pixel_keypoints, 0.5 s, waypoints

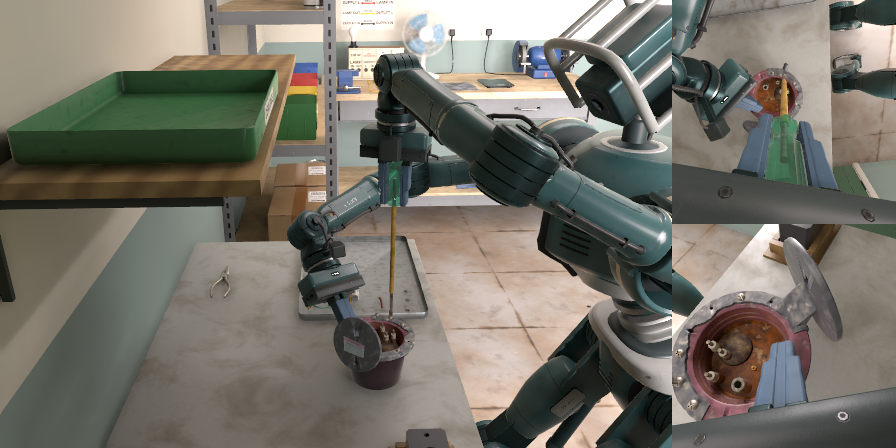R 30 193 1082, 40 87 -28, -77 16 -61, 0. L 100 -46 1045, 1 92 40, 94 12 -31, 23. Base. Camera 703, -1 -92 -39

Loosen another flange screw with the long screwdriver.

R488575502519663503511667503 L559363504561463516553466491
